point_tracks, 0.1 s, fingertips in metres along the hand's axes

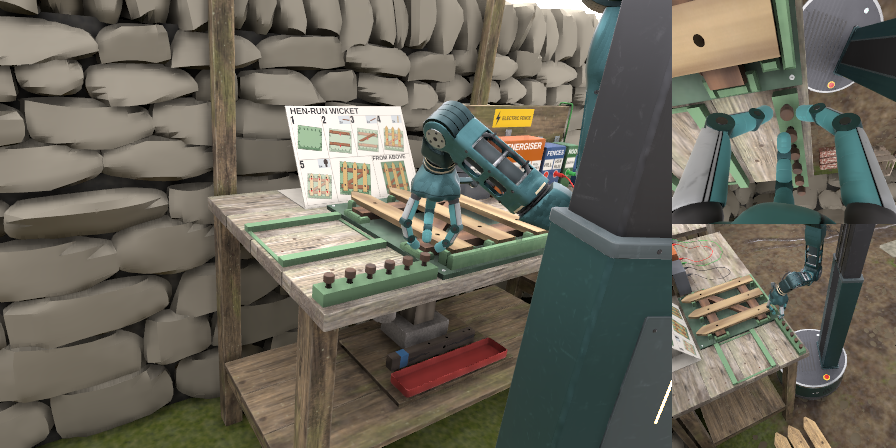R 180 32 873, -6 93 35, -16 34 -93, 34, tips 0 -24 153, 22 13 153, -22 13 152. Base. Camera 388, 6 -94 -35
0: (435.3, 180.4, 0.831)
1: (426.0, 234.5, 0.898)
2: (427.0, 244.7, 0.848)
3 thumb: (0.000, -0.024, 0.153)
4 index: (0.022, 0.013, 0.153)
5 middle: (-0.022, 0.013, 0.152)
base: (0.000, 0.000, 0.000)

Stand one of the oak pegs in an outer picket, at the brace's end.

0: (435.6, 181.1, 0.828)
1: (426.2, 235.9, 0.893)
2: (427.3, 245.3, 0.847)
3 thumb: (0.000, -0.022, 0.152)
4 index: (0.019, 0.011, 0.152)
5 middle: (-0.021, 0.012, 0.152)
